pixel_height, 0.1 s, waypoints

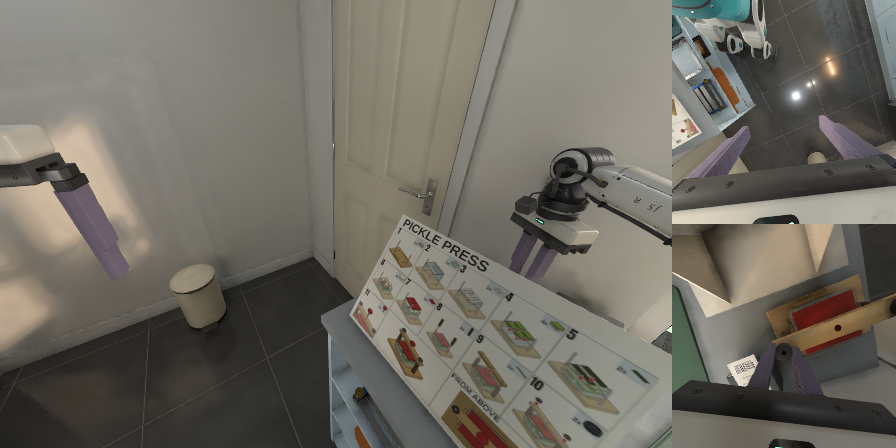R 419 376 397, 0 100 0, -9 0 100, 30. L -347 197 212, 0 100 0, -97 0 -26, 128. Base. Camera 528, 0 51 86, 100 0 0

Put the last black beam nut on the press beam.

R519278149500501500494 L049275330499501500500 B500500500
